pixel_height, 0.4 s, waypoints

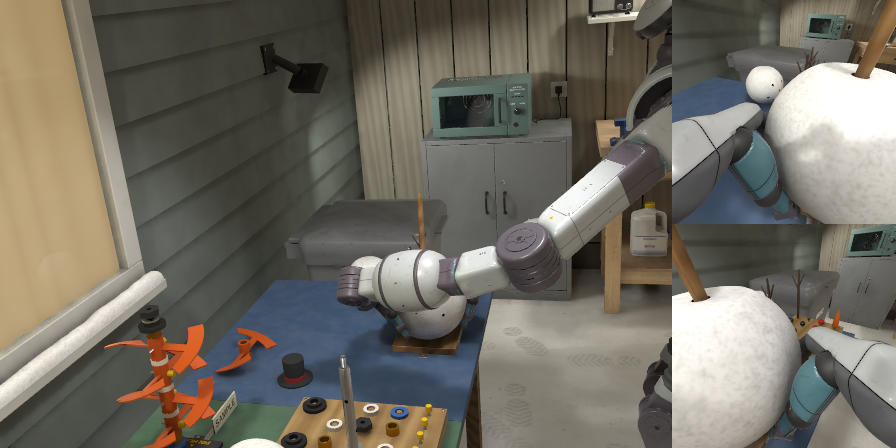R 243 872 1756, -55 83 -6, -8 2 100, 101, tips 14 -3 153, 25 120 154, 6 117 154. L 81 869 1724, 54 83 11, 24 -3 -97, 107, tips 14 7 151, 25 -123 153, 6 -118 154. Base. Camera 914, -3 32 95, 99 10 0

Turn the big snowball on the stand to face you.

R450306048501462498497t507502501i505497501m500500500 L404322046501467502486t508494503i505506501m500501500 B500500500
